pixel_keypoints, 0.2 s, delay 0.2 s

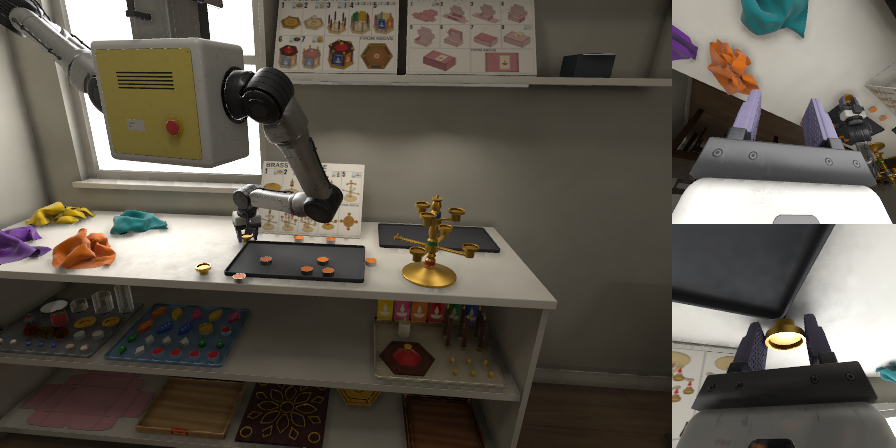R -336 46 1432, -12 82 55, -90 14 -41, 47. L -739 -320 1380, -1 94 35, 95 -10 30, 52. Base. Camera 570, 1 -94 -35

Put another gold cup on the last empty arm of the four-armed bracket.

R416462488422502488408505491
